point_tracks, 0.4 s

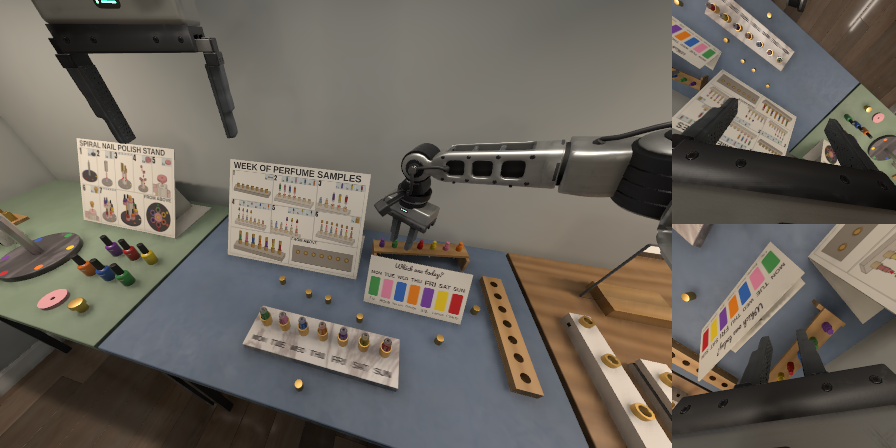R 165 42 566, 0 77 64, -68 -47 56, 32. L -191 -115 269, 0 76 64, -99 10 -12, 110. Base. Camera 548, 0 -76 -64
0: (410.7, 199.9, 0.489)
1: (409.3, 244.8, 0.551)
2: (391.9, 234.4, 0.580)
10: (112.7, -18.0, 0.192)
11: (116.6, 130.2, 0.262)
12: (232.7, 124.8, 0.277)
base: (0.000, 0.000, 0.000)

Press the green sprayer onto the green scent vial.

0: (405.0, 196.7, 0.560)
1: (404.2, 236.9, 0.622)
2: (389.2, 227.7, 0.652)
10: (112.9, -17.7, 0.192)
11: (116.8, 130.3, 0.262)
12: (232.9, 124.9, 0.278)
